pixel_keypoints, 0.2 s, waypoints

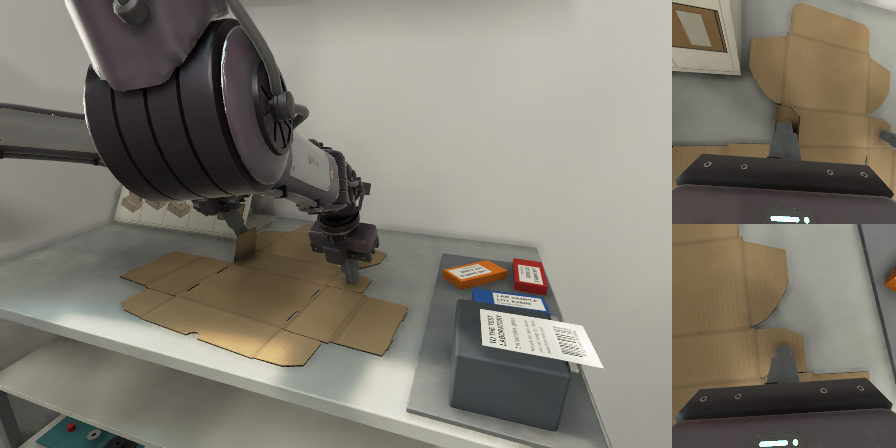R 30 98 703, 18 76 62, 89 14 -42, 0. L -201 15 794, 32 77 55, 89 -5 -46, 0. Base. Camera 1123, 0 -94 -33

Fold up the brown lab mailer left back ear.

R503511503508580504520584500 L384451498419519493411521494 B500500500
